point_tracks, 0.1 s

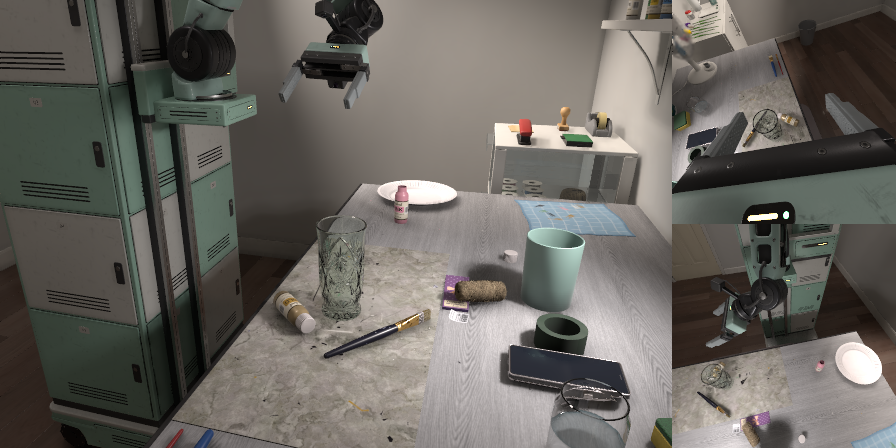R -34 -217 871, -34 78 -52, -92 -17 35, 110. Camera 472, 0 -93 -36
0: (339.0, 53.2, 0.934)
1: (350.7, 99.1, 0.848)
2: (281.4, 92.6, 0.894)

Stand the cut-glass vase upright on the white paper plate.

0: (339.6, 57.2, 0.914)
1: (358.3, 113.4, 0.847)
2: (286.0, 106.4, 0.883)
